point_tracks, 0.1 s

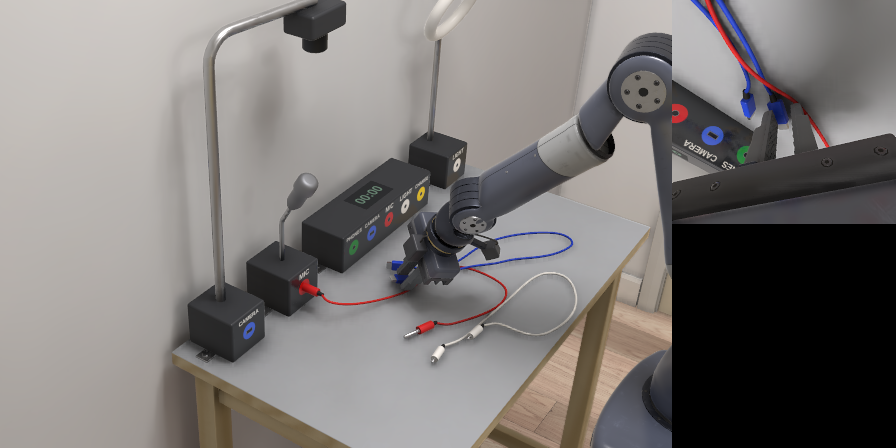R 119 89 1659, -39 52 76, 20 85 -48, 18. Base. Camera 996, 2 -84 -54
0: (439.7, 239.5, 1.568)
1: (403.3, 266.0, 1.668)
2: (408.6, 285.9, 1.649)
base: (0.000, 0.000, 0.000)

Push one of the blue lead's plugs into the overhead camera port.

0: (438.2, 233.7, 1.578)
1: (402.3, 263.7, 1.676)
2: (409.2, 285.7, 1.652)
